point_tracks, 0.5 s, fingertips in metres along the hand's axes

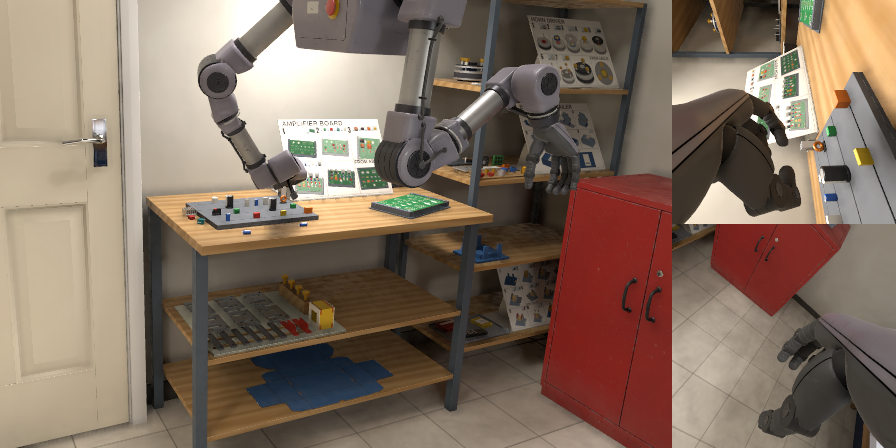R 440 -83 1419, -21 97 12, 84 11 54, 60, tips 15 9 125, 24 84 126, 5 84 125, -14 85 122, -36 84 110. L -159 -120 2048, -50 34 79, -70 37 -61, 12, tips 15 -27 109, 22 -65 109, 5 -44 74, -11 -40 66, -27 -38 59. Base. Camera 564, 6 -96 -27
0: (554.6, 128.8, 1.405)
1: (527.9, 181.4, 1.398)
2: (553.0, 186.9, 1.441)
3 thumb: (0.015, 0.009, 0.125)
4 index: (0.024, 0.084, 0.126)
5 middle: (0.005, 0.084, 0.125)
6 ring: (-0.014, 0.085, 0.122)
7 little: (-0.036, 0.084, 0.110)
10: (301.5, 168.1, 1.952)
11: (279.6, 185.7, 2.038)
12: (287.3, 182.2, 2.057)
13 thumb: (0.015, -0.027, 0.109)
14 index: (0.022, -0.065, 0.109)
15 middle: (0.005, -0.044, 0.074)
16 ring: (-0.011, -0.040, 0.066)
17 little: (-0.027, -0.038, 0.059)
base: (0.000, 0.000, 0.000)

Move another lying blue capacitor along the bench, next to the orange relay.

0: (554.6, 128.7, 1.405)
1: (527.9, 181.3, 1.398)
2: (553.0, 186.8, 1.441)
6 ring: (-0.015, 0.086, 0.122)
10: (301.6, 159.7, 1.978)
11: (285.3, 192.3, 2.031)
12: (286.4, 187.2, 2.055)
13 thumb: (0.015, -0.029, 0.108)
14 index: (0.022, -0.064, 0.110)
